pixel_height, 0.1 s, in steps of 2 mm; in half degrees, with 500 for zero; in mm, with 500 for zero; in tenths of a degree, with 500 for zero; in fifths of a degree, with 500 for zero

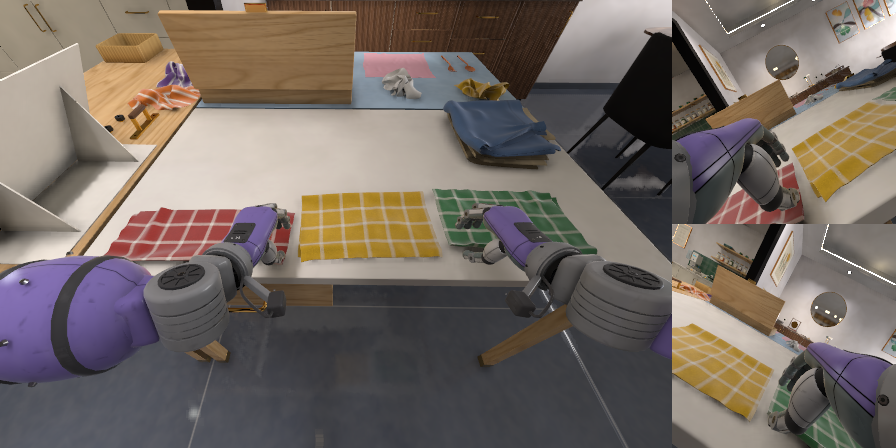R 241 384 287, -16 89 44, -5 -45 89, 40, tips 15 19 125, 21 74 126, 4 74 126, -13 74 122. L -101 385 286, 16 89 44, -4 45 -89, 40, tips 15 -19 124, 21 -74 125, 4 -74 125, -13 -75 122. Base. Head 0 50. Camera 1252, 0 77 64, 100 0 0

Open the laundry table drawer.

R468237436499500500503t500498500i500502500m500502500r500502500 L279237436499500500503t500501500i500498500m500498500r500499500 E501499
